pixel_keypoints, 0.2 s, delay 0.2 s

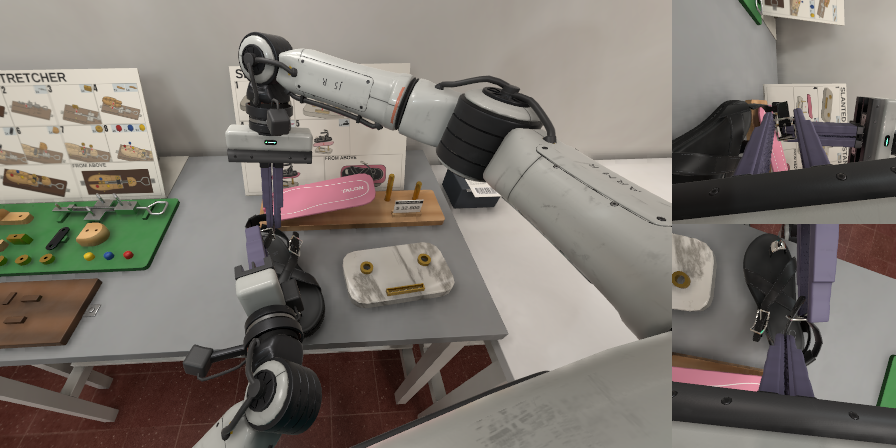R -117 -8 517, -9 85 52, -98 2 -20, 2. L -138 31 478, -33 -56 76, -10 -78 -62, 28. Head -18 48. Camera 491, 0 -67 -74

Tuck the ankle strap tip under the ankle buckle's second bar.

R430398499447491499426492497 L429598493415512505423537492
